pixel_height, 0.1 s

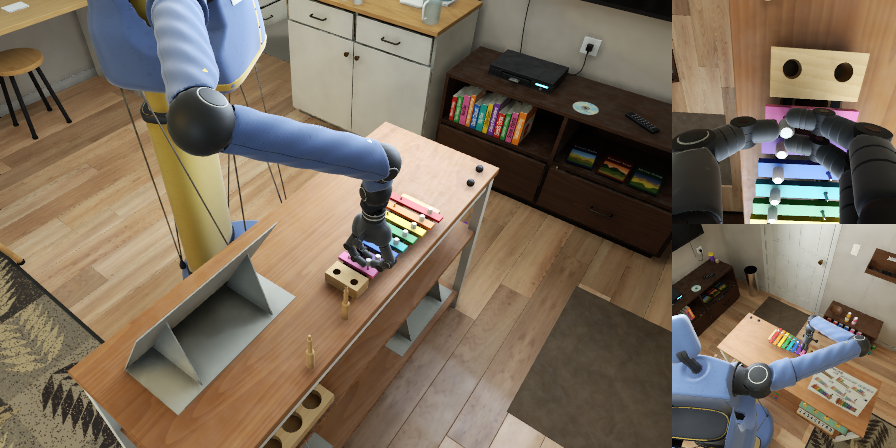R 99 1064 940, -1 100 -1, -79 0 61, 5, tips 0 -16 159, 15 11 160, -15 11 160. Base. Camera 1131, 0 70 72, 100 -1 0

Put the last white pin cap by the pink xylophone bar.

R368263063500500500496t500502499i500499499m500498499 B500500500
